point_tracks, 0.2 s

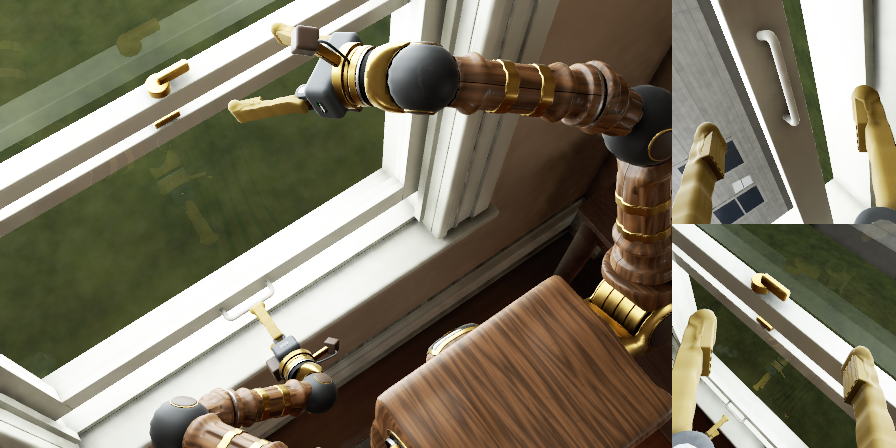R -84 -176 928, -82 -14 55, 38 -85 36, 100. L -133 207 1594, -48 -46 75, 29 72 63, 100. Camera 2536, -3 -41 -91
0: (349.0, 74.6, 0.862)
1: (240.2, 112.4, 0.906)
2: (283.4, 31.4, 0.950)
10: (294.5, 363.1, 1.505)
11: (277.9, 346.0, 1.632)
12: (257.2, 307.5, 1.556)

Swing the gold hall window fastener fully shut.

0: (347.3, 74.3, 0.864)
1: (238.8, 112.1, 0.908)
2: (282.0, 31.1, 0.952)
10: (294.4, 363.0, 1.505)
11: (277.8, 346.0, 1.632)
12: (257.0, 307.4, 1.556)
